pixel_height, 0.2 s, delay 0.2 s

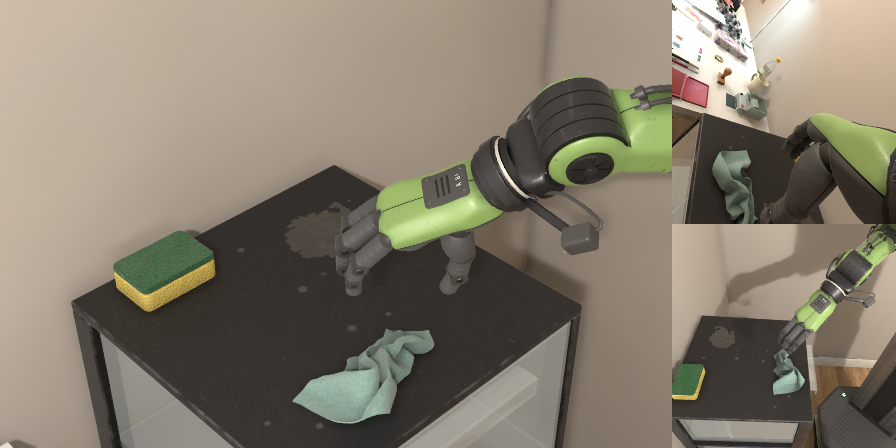R 46 638 797, -18 94 28, -98 -16 -11, 73, tips 15 3 125, 21 91 125, 4 90 126, -13 91 122. Camera 768, -1 58 81, 100 2 0

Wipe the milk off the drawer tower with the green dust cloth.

R407274139500500500499t500500500i500500500m500499500r500500500
